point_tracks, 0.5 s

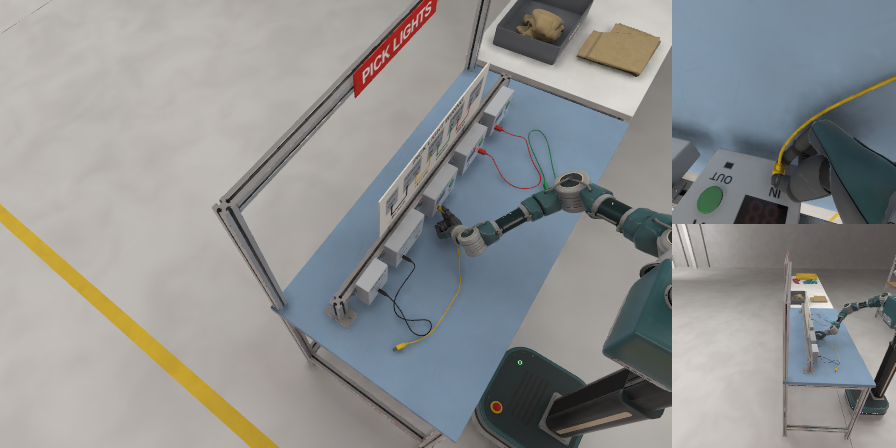R 380 -43 1546, -31 -78 54, 6 55 83, 0, tips 15 36 125, 16 57 127, 6 45 63, -10 43 56, -22 42 51. Base. Camera 2252, -9 -50 -86
0: (458.6, 238.0, 1.481)
1: (443.3, 209.1, 1.538)
2: (442.5, 212.4, 1.554)
3: (0.015, 0.036, 0.125)
4: (0.016, 0.057, 0.127)
5: (0.006, 0.045, 0.063)
6: (-0.010, 0.043, 0.056)
7: (-0.022, 0.042, 0.051)
base: (0.000, 0.000, 0.000)

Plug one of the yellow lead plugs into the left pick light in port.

0: (455.0, 234.6, 1.481)
1: (439.8, 206.1, 1.539)
2: (439.2, 209.5, 1.556)
3: (0.018, 0.070, 0.108)
4: (0.023, 0.021, 0.108)
5: (0.006, 0.044, 0.063)
7: (-0.021, 0.041, 0.051)
